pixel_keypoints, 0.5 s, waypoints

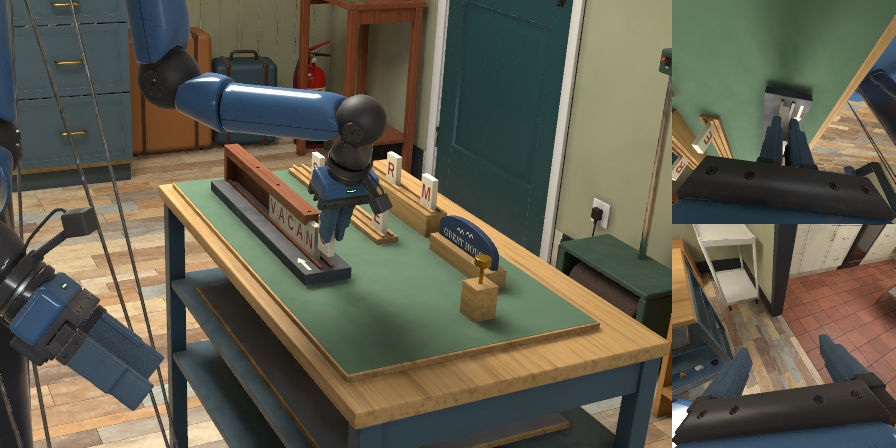R -185 144 942, 78 61 13, 8 11 -99, 94. L -7 11 1602, -19 73 66, -90 13 -41, 11. Base. Camera 720, 4 -92 -38

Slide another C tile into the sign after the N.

R203609500312702500299748500 L508429500487515502498512499 B500500500
